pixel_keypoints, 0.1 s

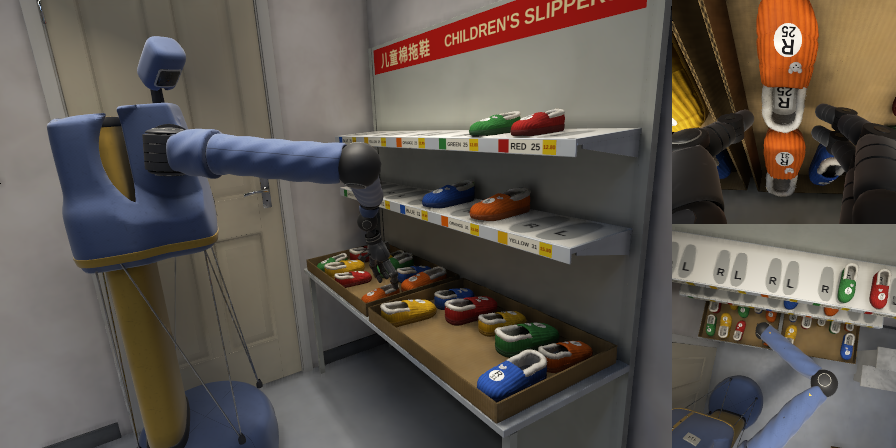R 206 221 1619, 34 88 33, -38 -20 91, 75, tips 0 -49 177, 15 48 178, -15 48 178. Base. Camera 729, -9 -96 -26

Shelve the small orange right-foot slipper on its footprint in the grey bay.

R542554505558599502544586508t500498500i500501500m500501500 B500500500
